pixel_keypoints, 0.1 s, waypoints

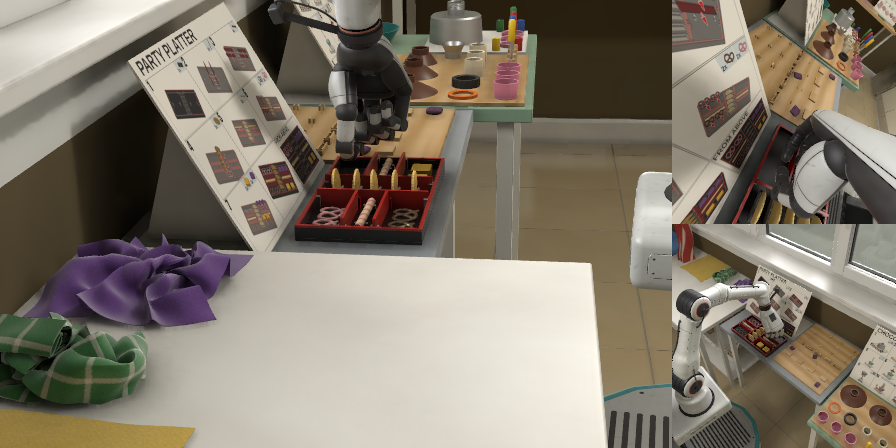R 23 -93 1641, -7 100 6, 27 -4 96, 1, tips 24 50 155, 26 82 157, 9 62 103, -14 57 92, -30 56 83. Base. Camera 1266, -4 -93 -35

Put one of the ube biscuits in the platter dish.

R521284503515403498518402508t500489501i499513500m500500502r500500502l500500502 B500499500
